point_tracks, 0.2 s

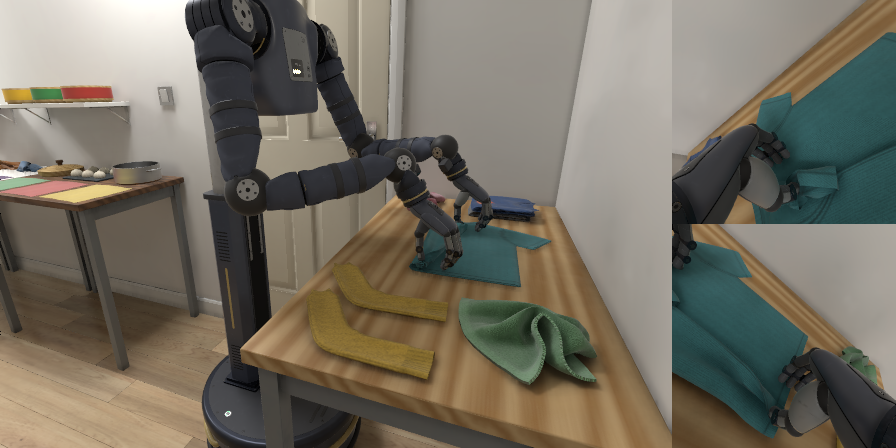R 217 75 828, -8 93 36, 92 20 -32, 35, tips 15 22 124, 21 72 125, 4 72 125, -13 73 122, -28 75 109. L 370 1 1037, -8 93 36, -93 -21 32, 35, tips 15 -22 125, 21 -72 125, 4 -72 125, -12 -73 122, -27 -74 109. Base. Camera 1172, -2 -95 -32
0: (442.5, 205.8, 0.785)
1: (420.2, 254.0, 0.837)
2: (445.2, 259.8, 0.819)
3: (0.015, 0.022, 0.124)
4: (0.021, 0.072, 0.125)
5: (0.004, 0.072, 0.125)
6: (-0.013, 0.073, 0.122)
7: (-0.028, 0.075, 0.109)
10: (477.2, 181.7, 0.993)
11: (457.4, 221.4, 1.045)
12: (478.0, 225.5, 1.028)
13: (0.015, -0.022, 0.125)
14: (0.021, -0.072, 0.125)
15: (0.004, -0.072, 0.125)
16: (-0.012, -0.073, 0.122)
17: (-0.027, -0.074, 0.109)
base: (0.000, 0.000, 0.000)

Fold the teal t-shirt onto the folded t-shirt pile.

0: (445.4, 205.4, 0.783)
1: (425.0, 254.8, 0.833)
2: (450.7, 259.7, 0.814)
3: (0.015, 0.021, 0.124)
6: (-0.012, 0.072, 0.122)
7: (-0.027, 0.074, 0.109)
10: (479.5, 181.3, 0.991)
11: (461.4, 221.9, 1.042)
12: (482.5, 225.2, 1.023)
16: (-0.012, -0.072, 0.122)
17: (-0.027, -0.075, 0.109)
base: (0.000, 0.000, 0.001)
